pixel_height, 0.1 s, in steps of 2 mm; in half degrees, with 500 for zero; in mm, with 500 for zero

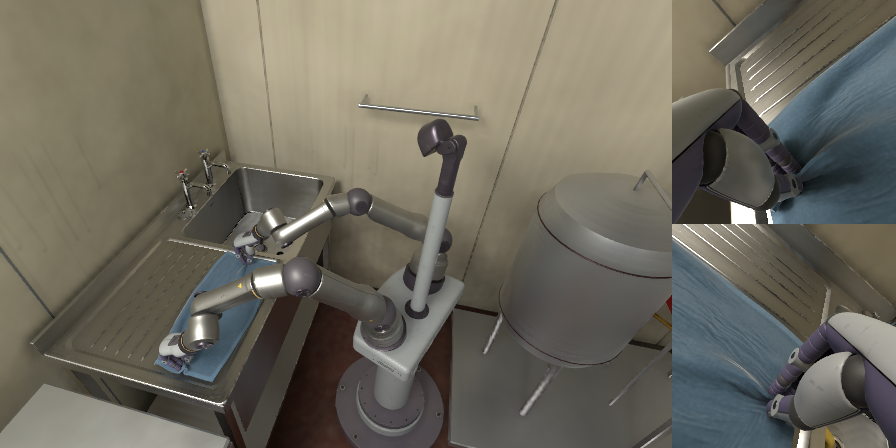R -334 1039 1018, -4 100 1, -97 -4 26, 0, tips 16 42 138, 23 58 139, 5 58 139, -12 52 134. L -446 1039 606, -4 100 1, 97 4 -25, 0, tips 17 -40 138, 23 -56 138, 5 -56 138, -12 -53 134. Camera 1953, 1 64 77, 100 -1 0

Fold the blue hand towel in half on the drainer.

R246259459500500500500t504534485i498481491m500488494r500500500 L183358459t504467486i498519492m500508496r499499500
